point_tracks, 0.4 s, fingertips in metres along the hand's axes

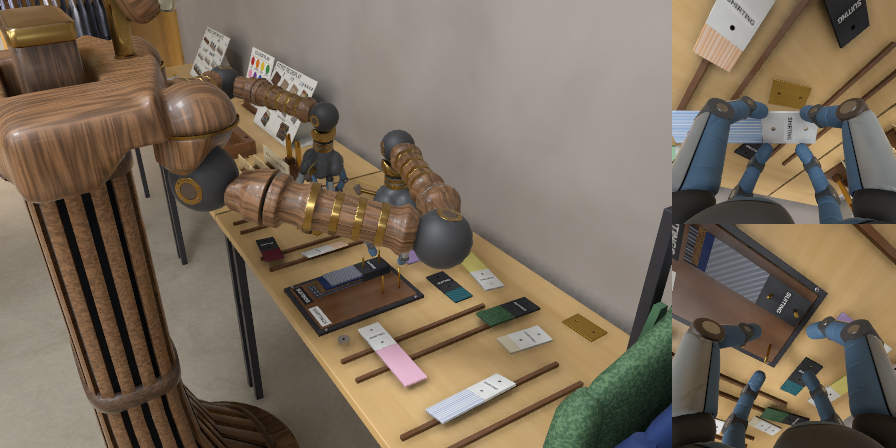R 153 61 1540, 2 87 49, 97 -13 21, 93, tips 0 -56 179, 56 0 179, 0 56 179, -56 0 179. L -47 -83 1812, -5 77 64, -91 22 -34, 66, tips 0 44 178, 46 2 178, -3 -42 178, -43 -3 178. Base. Camera 928, -4 -87 -49
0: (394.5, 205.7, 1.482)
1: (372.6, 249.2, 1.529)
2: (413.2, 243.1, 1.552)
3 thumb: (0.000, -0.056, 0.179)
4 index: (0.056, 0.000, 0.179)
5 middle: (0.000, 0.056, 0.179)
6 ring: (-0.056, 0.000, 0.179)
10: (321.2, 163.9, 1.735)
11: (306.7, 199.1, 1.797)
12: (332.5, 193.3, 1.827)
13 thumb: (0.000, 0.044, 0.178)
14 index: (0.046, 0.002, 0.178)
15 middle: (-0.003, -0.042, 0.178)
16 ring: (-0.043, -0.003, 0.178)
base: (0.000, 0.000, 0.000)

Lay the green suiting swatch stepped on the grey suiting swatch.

0: (422.9, 210.4, 1.456)
1: (406.9, 260.1, 1.477)
2: (432.3, 243.5, 1.549)
5 middle: (0.000, 0.055, 0.179)
6 ring: (-0.055, 0.000, 0.179)
10: (335.1, 165.6, 1.647)
11: (321.9, 199.4, 1.722)
12: (346.1, 201.8, 1.716)
13 thumb: (0.000, 0.039, 0.176)
14 index: (0.036, 0.000, 0.175)
15 middle: (0.000, -0.035, 0.175)
16 ring: (-0.034, 0.000, 0.176)
